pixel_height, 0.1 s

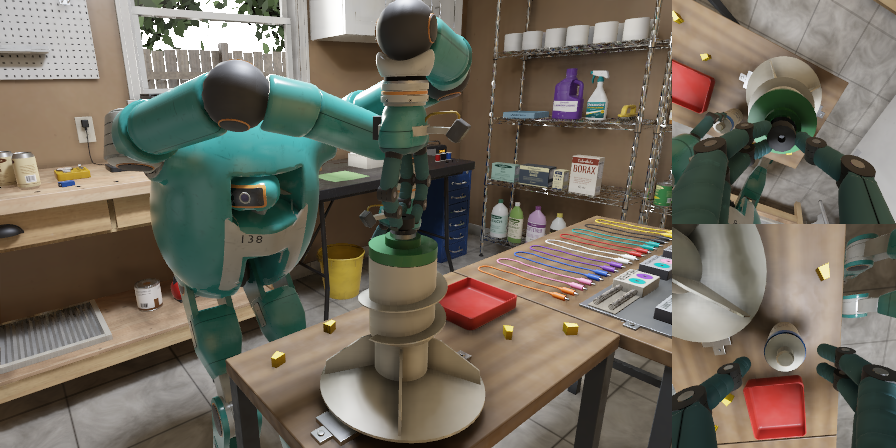R 109 335 782, 0 100 1, -56 -1 83, 72, tips 0 -45 145, 12 44 146, -12 44 146. L 86 169 590, 0 100 1, -52 1 -86, 23, tips 0 19 145, 12 -21 146, -12 -20 146. Base. Camera 459, -1 29 96, 100 3 0

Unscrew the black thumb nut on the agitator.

R398270125500500500501t500500500i500501500m500500500 L403215290500440499485t500489496i500511497m500508497 B500500500
